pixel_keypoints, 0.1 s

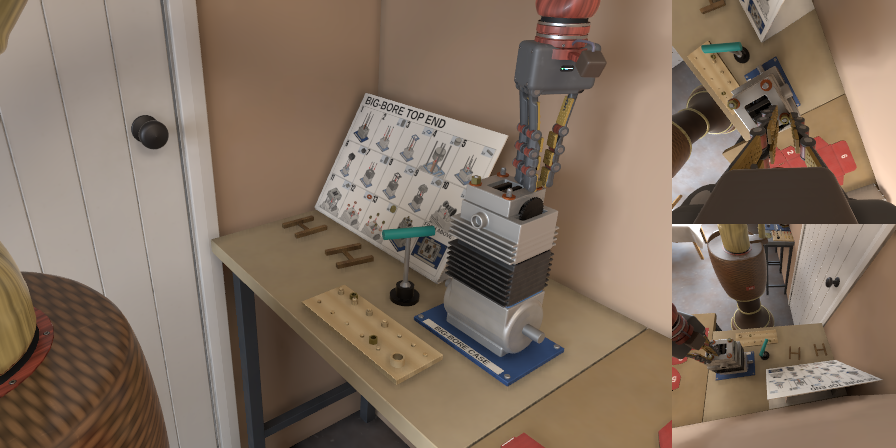R 286 -73 789, -1 90 44, 99 -7 15, 19. Base. Camera 562, 0 -90 -44

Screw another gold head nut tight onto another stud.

R714296501691427490706418510 B500500500
